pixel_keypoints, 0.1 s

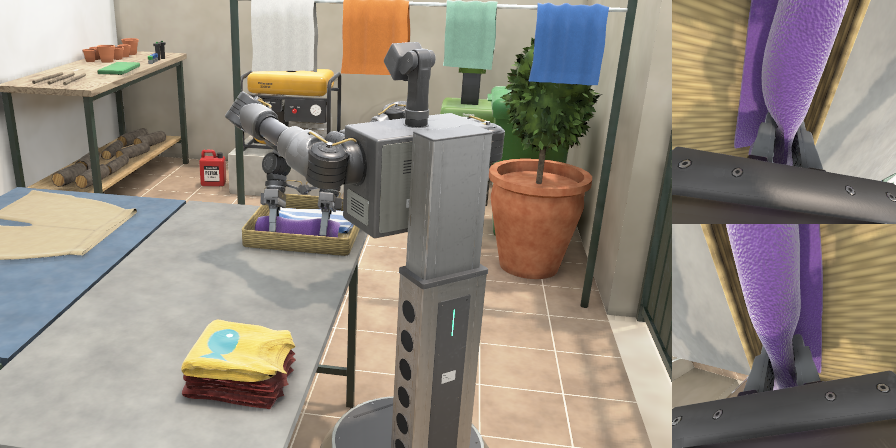R -39 26 2285, -13 99 -9, 11 10 99, 21. L -200 15 2309, -4 99 -11, -16 -11 -98, 18. Base. Camera 923, 1 -93 -37

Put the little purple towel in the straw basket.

R493460505486513501488515497 L439454504436507501438510497 B500500500
